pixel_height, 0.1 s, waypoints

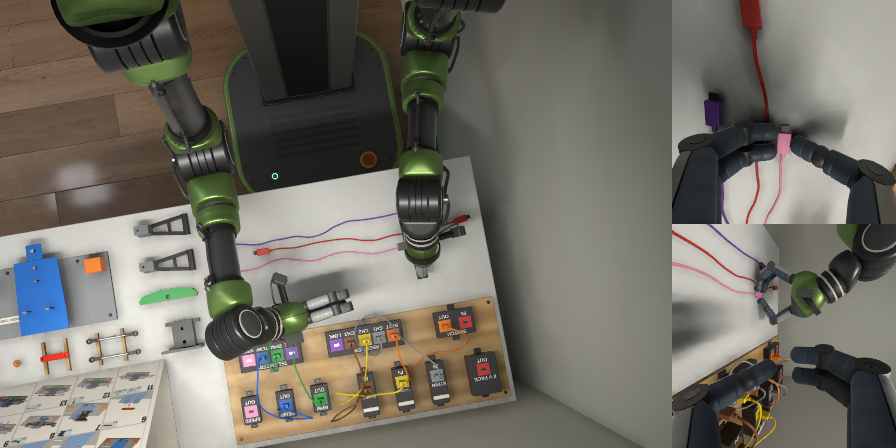R 27 1286 -43, 92 30 26, 26 -95 18, 14, tips 0 -16 129, 12 15 131, -12 15 131. L 160 1402 64, 0 100 1, 19 1 -98, 11, tips 0 14 128, 12 -14 130, -12 -14 130. Base. Camera 1401, 0 100 8, 100 0 0

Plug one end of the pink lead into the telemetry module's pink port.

R347300115500500500501t500500500i500500500m500500500 L412244000499499500506t500504501i500497501m500498500 B500501500
